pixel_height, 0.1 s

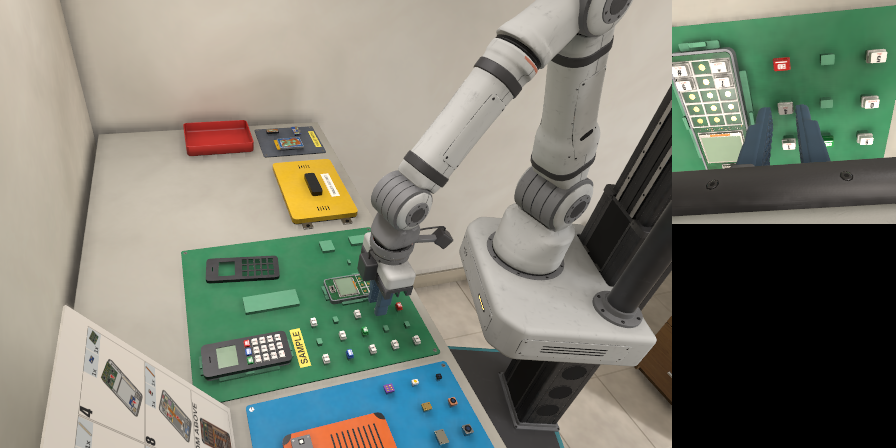R 133 616 559, 0 100 1, 30 1 -95, 20. Camera 645, 6 62 78, 100 -9 0

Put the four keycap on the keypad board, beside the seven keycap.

R376305023499500500500
